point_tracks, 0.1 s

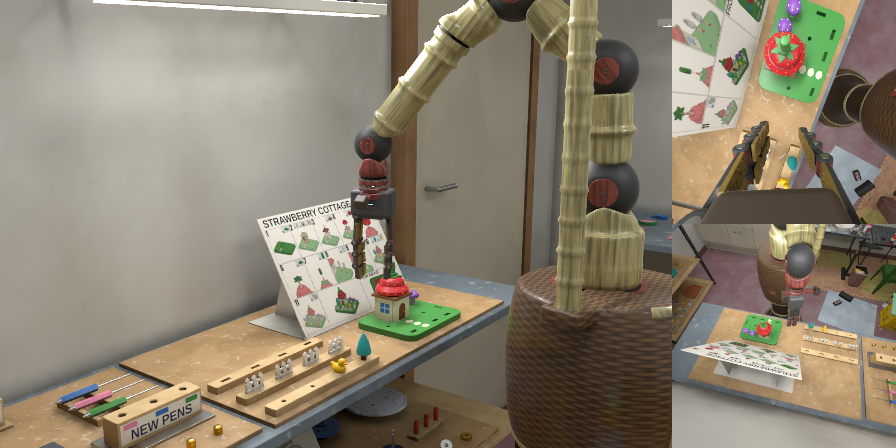R 83 99 1692, 1 97 23, 95 6 -31, 47. Base. Camera 645, -1 -98 -21
0: (372.5, 214.7, 1.665)
1: (358.1, 266.4, 1.702)
2: (387.2, 268.7, 1.681)
base: (0.000, 0.000, 0.000)

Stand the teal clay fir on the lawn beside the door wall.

0: (369.0, 228.1, 1.616)
1: (353.6, 281.4, 1.650)
2: (384.2, 283.5, 1.634)
